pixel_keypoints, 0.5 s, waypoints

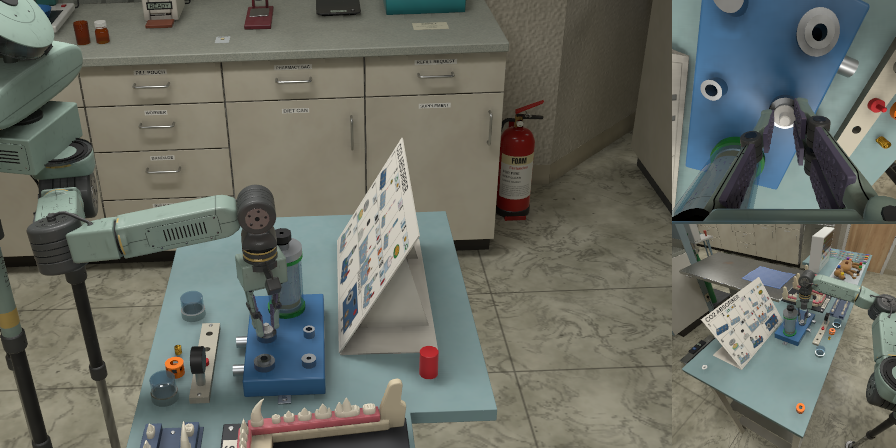R -133 185 1700, 3 86 51, -93 21 -30, 21. Base. Camera 1090, -3 -86 -50

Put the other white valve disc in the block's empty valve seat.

R416507482431581486414594480 B500500500
